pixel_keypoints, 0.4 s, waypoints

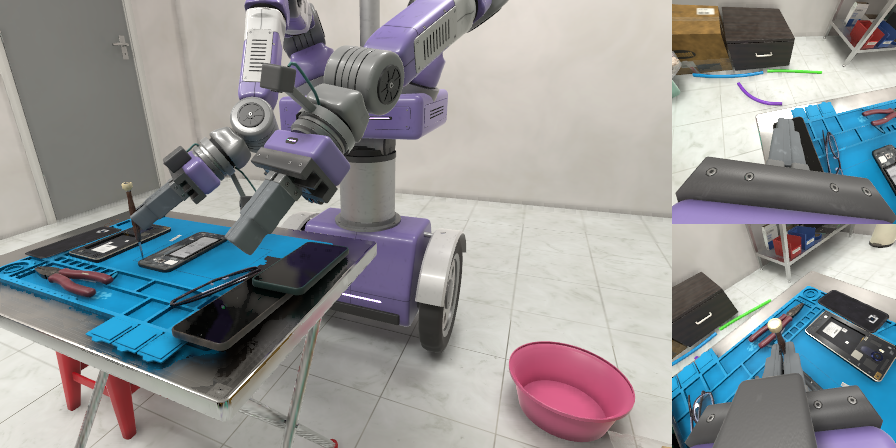R -293 -11 608, -74 66 -15, -44 -30 85, 7. L -93 14 404, -56 80 -23, -65 -24 72, 0. Camera 272, -4 -94 -35

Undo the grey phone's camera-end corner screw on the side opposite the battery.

R359408556310491521305487504 L476386499403515503414523495
